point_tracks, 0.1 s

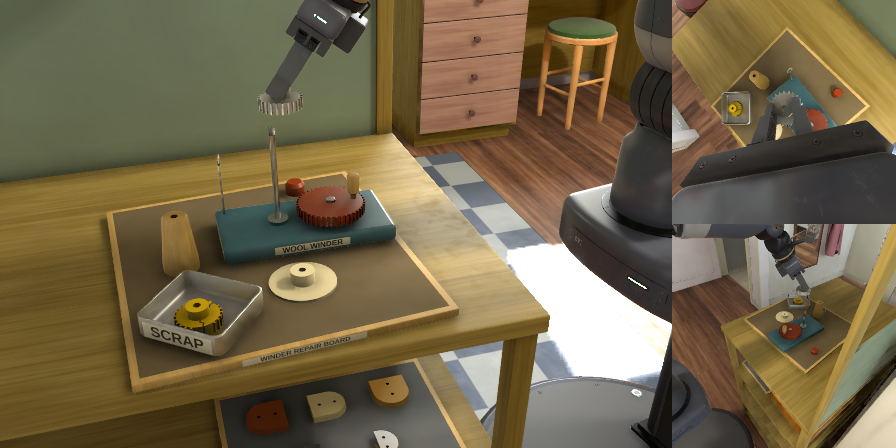R -62 -162 837, -52 69 51, 17 -50 85, 24. Base. Camera 499, -2 -87 -50
0: (335.6, -6.6, 0.776)
1: (276.3, 88.5, 0.818)
2: (285.0, 75.6, 0.855)
base: (0.000, 0.000, 0.000)

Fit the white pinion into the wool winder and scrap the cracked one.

0: (321.9, -0.8, 0.787)
1: (265.1, 90.5, 0.836)
2: (274.1, 80.1, 0.866)
